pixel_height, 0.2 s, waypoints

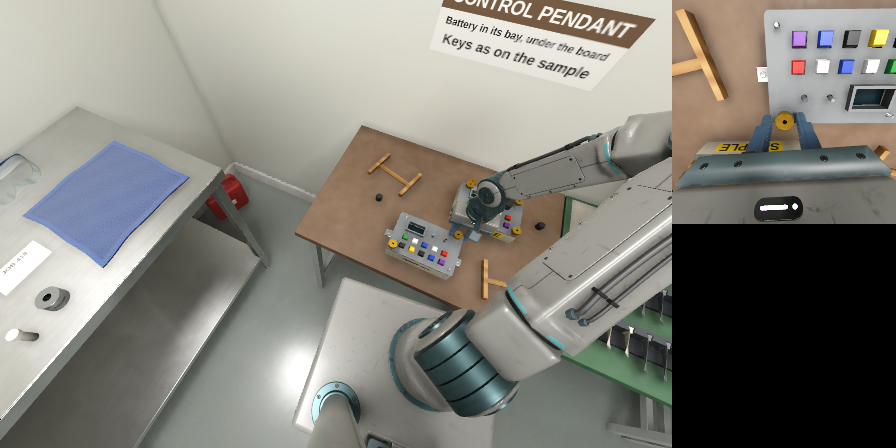R 364 718 353, 0 100 0, -93 1 37, 33. Base. Camera 785, 0 88 47, 100 0 0

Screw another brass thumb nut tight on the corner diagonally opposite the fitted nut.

R459233066500495500500 B500500500
